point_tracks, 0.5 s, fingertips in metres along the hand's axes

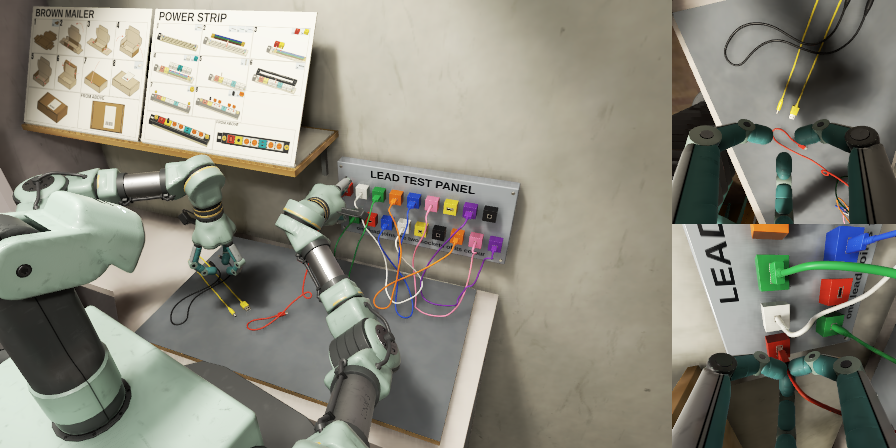R 9 -71 1083, 33 -29 90, -56 71 43, 5, tips 0 -6 127, 7 10 133, -9 9 133. L -256 105 1042, 6 83 56, 5 -56 83, 27, tips 0 21 132, 19 -11 133, -19 -11 133. Base. Camera 799, -6 -83 -56
0: (320.9, 205.9, 0.975)
1: (341.7, 189.2, 1.078)
2: (335.9, 196.9, 1.088)
3 thumb: (0.000, -0.006, 0.127)
4 index: (0.007, 0.010, 0.133)
5 middle: (-0.009, 0.009, 0.133)
10: (211.8, 225.7, 0.974)
11: (225.2, 262.4, 1.061)
12: (220.1, 275.7, 1.022)
13 thumb: (0.000, 0.021, 0.132)
14 index: (0.019, -0.011, 0.133)
15 middle: (-0.019, -0.011, 0.133)
base: (0.000, 0.000, 0.000)

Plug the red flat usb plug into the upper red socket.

0: (327.1, 203.8, 0.984)
1: (348.7, 186.3, 1.084)
2: (341.1, 196.3, 1.098)
3 thumb: (0.000, 0.007, 0.120)
4 index: (-0.016, -0.009, 0.107)
5 middle: (0.015, -0.008, 0.107)
10: (212.5, 225.5, 0.976)
11: (225.8, 262.2, 1.063)
12: (220.6, 275.6, 1.024)
